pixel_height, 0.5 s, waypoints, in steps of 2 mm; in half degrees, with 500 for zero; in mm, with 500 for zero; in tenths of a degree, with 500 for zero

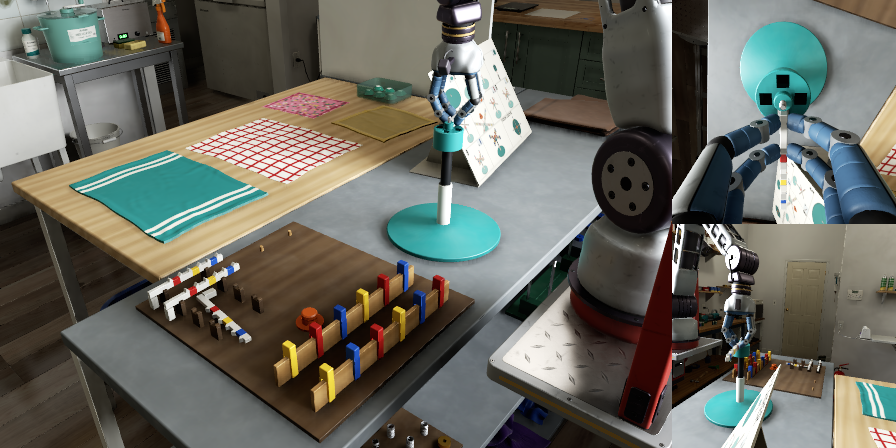R 222 388 1118, 4 100 7, -90 0 44, 3, tips 18 -9 146, 18 10 146, -18 9 146, -18 -11 146. Base. Camera 1499, -2 49 87, 100 4 0

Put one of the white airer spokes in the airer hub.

R454113555500500500505t500496500i500503500m500504500r500497500 B500500500
